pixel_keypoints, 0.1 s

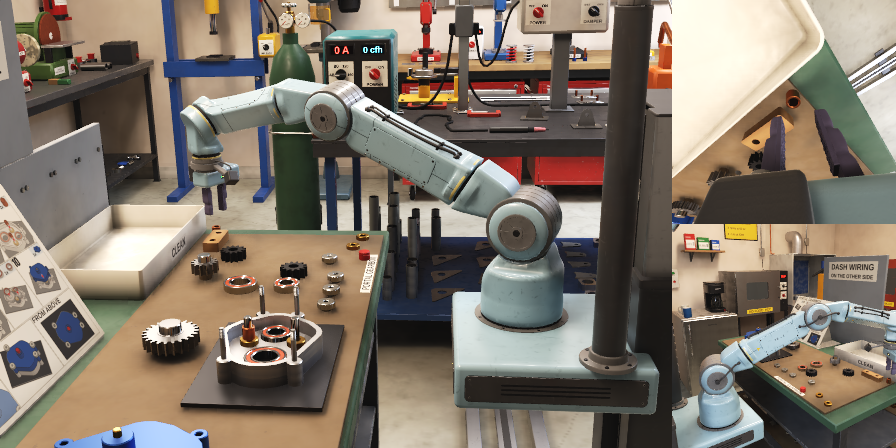R -272 -33 1782, 3 95 30, 59 -26 76, 31. Base. Camera 563, -3 -95 -30

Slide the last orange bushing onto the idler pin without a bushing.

R370399501366484501383475501 B500500500
